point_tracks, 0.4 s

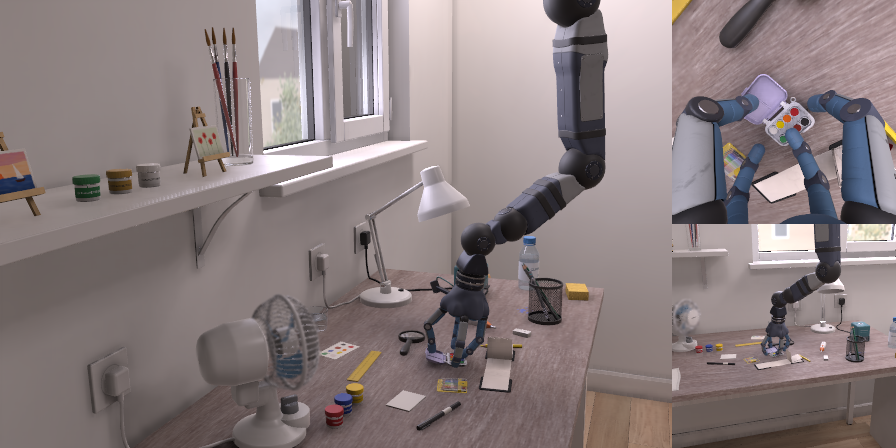R 257 275 1459, -15 96 23, 98 18 -12, 44, tips 0 -49 147, 47 0 147, 2 12 146, -47 0 147. Base. Camera 599, -3 -98 -20
0: (465.3, 298.4, 1.432)
1: (439.8, 347.8, 1.463)
2: (469.8, 353.8, 1.456)
3: (0.000, -0.049, 0.147)
4: (0.047, 0.000, 0.147)
5: (0.002, 0.012, 0.146)
6: (-0.047, 0.000, 0.147)
base: (0.000, 0.000, 0.000)

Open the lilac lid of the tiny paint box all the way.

0: (466.1, 299.8, 1.433)
1: (440.8, 349.1, 1.465)
2: (470.7, 355.0, 1.457)
3: (0.000, -0.049, 0.146)
4: (0.047, 0.000, 0.146)
5: (-0.005, 0.011, 0.149)
